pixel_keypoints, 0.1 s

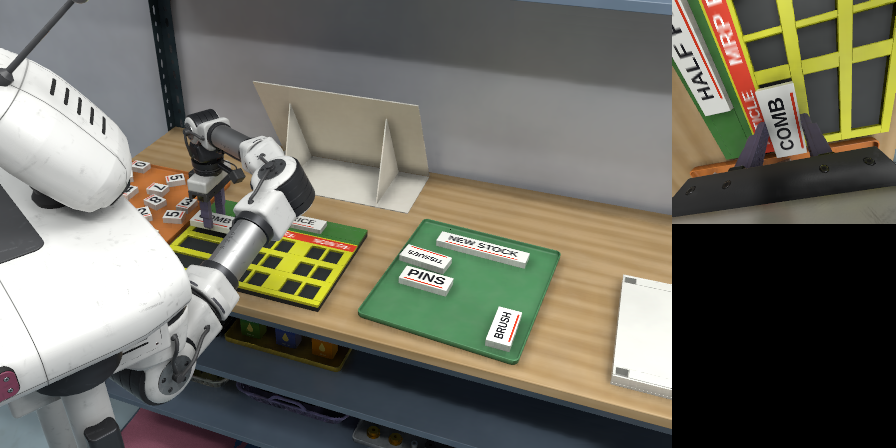R -276 -17 1616, 1 83 55, -37 52 -77, 45. Base. Camera 1801, -1 -84 -55

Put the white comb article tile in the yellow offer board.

R374423503385483501373501505 B500500500
